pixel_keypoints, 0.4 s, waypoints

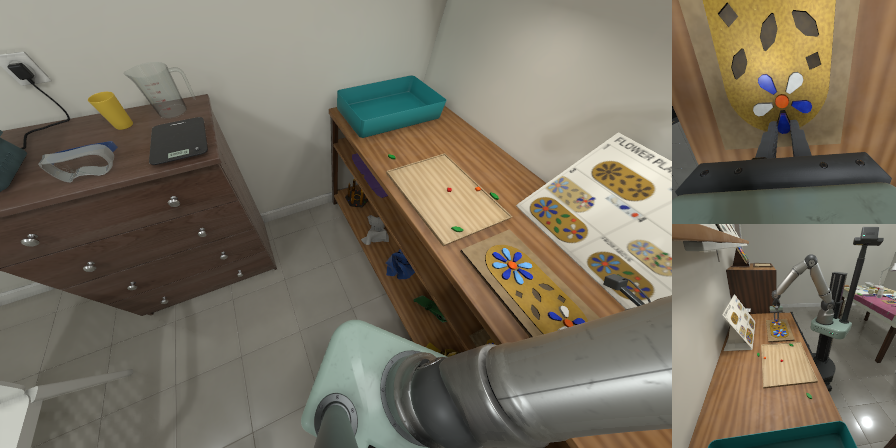R 612 270 541, 0 57 82, 92 -33 23, 18. Base. Camera 640, 0 -57 -82

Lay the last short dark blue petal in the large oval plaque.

R805650506745669506754661503 B500500500
